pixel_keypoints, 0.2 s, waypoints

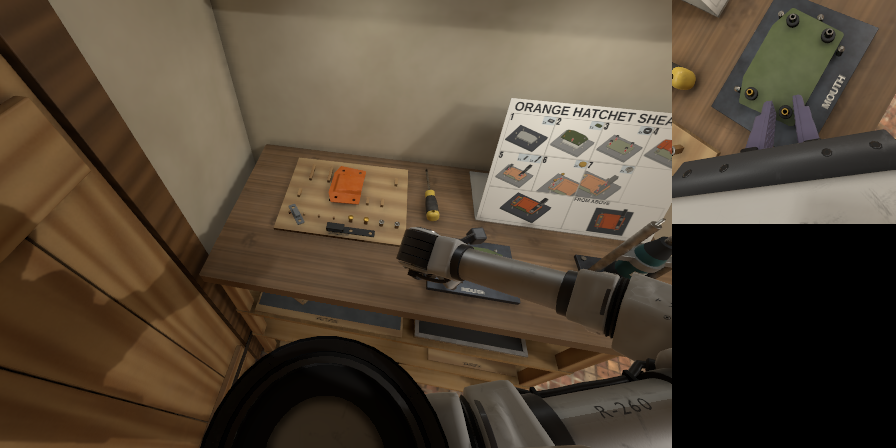R 260 95 683, 54 23 81, 50 69 -53, 23. Base. Camera 640, 0 -61 -79

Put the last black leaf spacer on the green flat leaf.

R599550499606549502621573496 B500500500
